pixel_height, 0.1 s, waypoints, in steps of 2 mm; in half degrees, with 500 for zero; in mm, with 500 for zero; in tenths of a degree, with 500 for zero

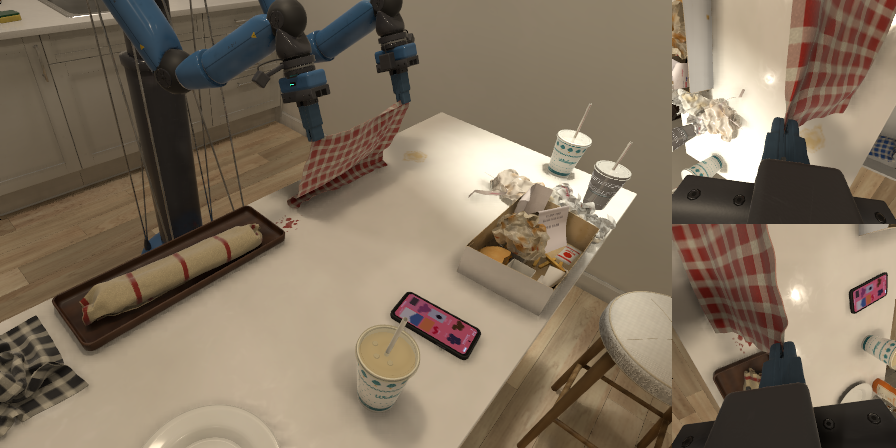R -5 425 820, 31 91 -29, 65 -42 -63, 2. L 209 424 1048, 32 90 -30, -65 44 62, 3. Base. Camera 1560, 6 63 78, 100 -9 0

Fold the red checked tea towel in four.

R318122581495500494502 L407088581499500499501 B500500500
